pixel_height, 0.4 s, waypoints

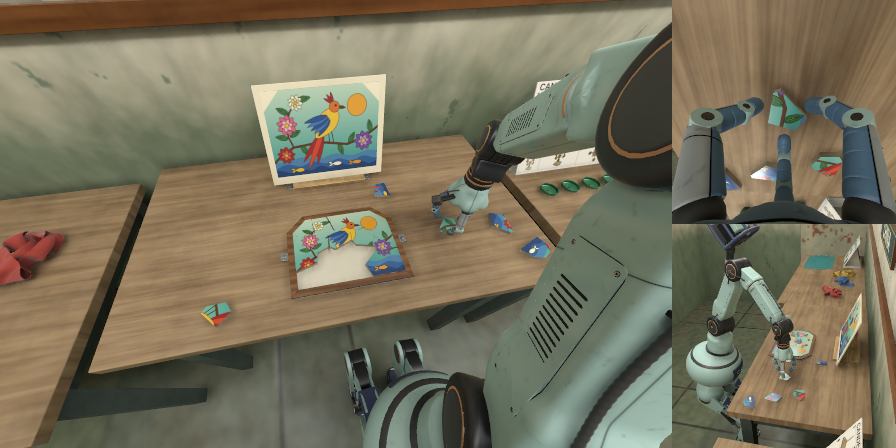R 318 523 378, 0 100 -1, 23 1 97, 54, tips 0 -35 146, 30 18 146, -30 18 146. Base. Head -10 55. Camera 561, 0 82 57, 100 0 0

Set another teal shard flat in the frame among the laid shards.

R451220034500504500501t500500500i500500500m500500500 E500500
